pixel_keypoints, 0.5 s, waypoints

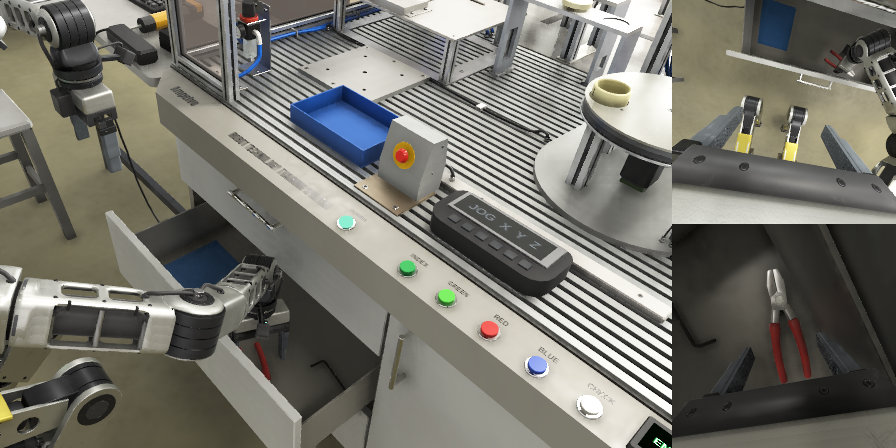R -156 274 1189, -6 89 46, -91 14 -39, 87. L -395 -126 964, -6 76 65, 67 51 -54, 110. Camera 1032, 6 -76 -65

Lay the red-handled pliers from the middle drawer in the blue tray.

R422644509451705506402726511
